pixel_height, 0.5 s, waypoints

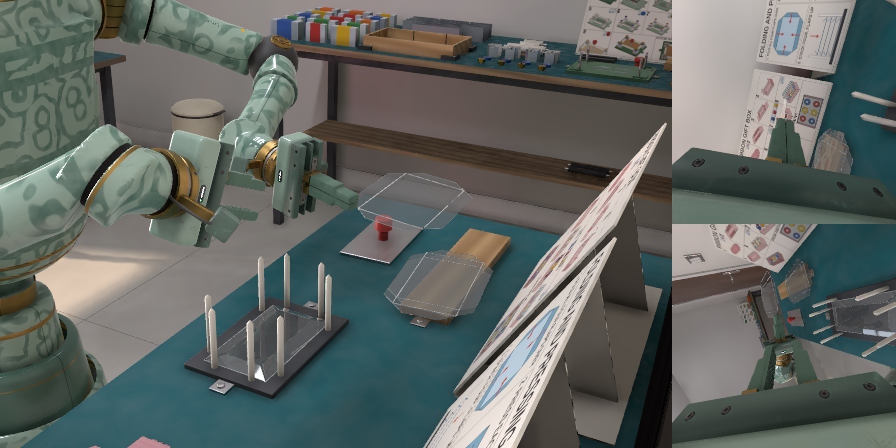R -92 337 826, 53 40 75, -24 92 -32, 24. L 24 405 996, 75 12 -65, -11 99 5, 0. Base. Camera 583, 1 41 91, 100 -2 0

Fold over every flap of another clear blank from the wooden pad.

R282156286491516506501 L283177217500527499500 B500499500
